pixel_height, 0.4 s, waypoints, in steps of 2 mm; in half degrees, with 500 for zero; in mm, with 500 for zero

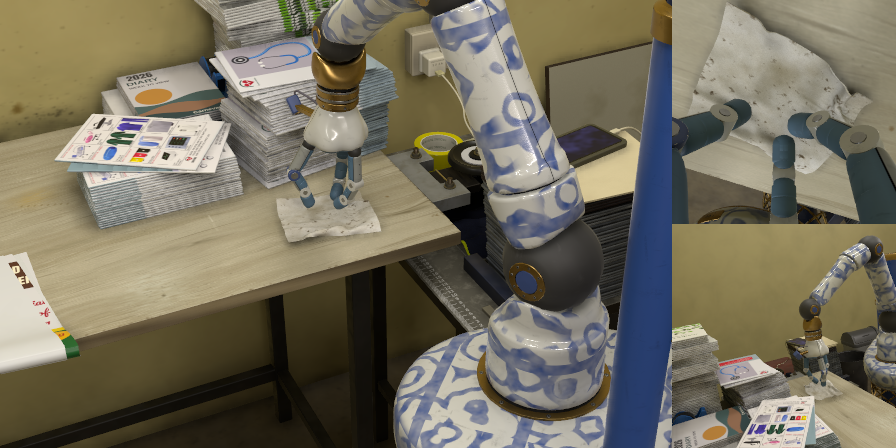R -35 849 1397, -7 100 -2, 97 8 23, 24, tips 0 -36 147, 11 6 147, -10 6 147. Camera 1648, -2 54 84, 100 4 0

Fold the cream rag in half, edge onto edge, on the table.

R334211386500500500501i500500500m500500500
